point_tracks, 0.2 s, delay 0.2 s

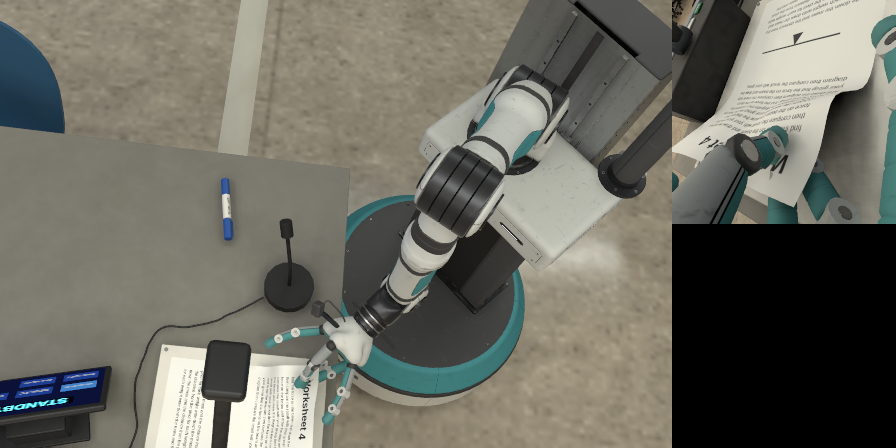R -58 290 1412, -73 68 7, 32 26 91, 0, tips 0 -9 150, 89 -29 145, 6 6 151, -5 5 150, -89 -29 145. Camera 1444, 13 -44 -89
0: (350.9, 336.2, 1.404)
1: (301.4, 379.3, 1.403)
2: (305.3, 380.1, 1.421)
3: (0.000, -0.009, 0.150)
4: (0.089, -0.029, 0.145)
5: (0.006, 0.006, 0.151)
6: (-0.005, 0.005, 0.150)
7: (-0.089, -0.029, 0.145)

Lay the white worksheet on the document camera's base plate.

0: (351.2, 339.0, 1.412)
1: (301.9, 381.4, 1.413)
2: (306.0, 382.0, 1.432)
3: (0.000, 0.006, 0.141)
5: (-0.004, -0.007, 0.144)
6: (0.004, -0.006, 0.143)
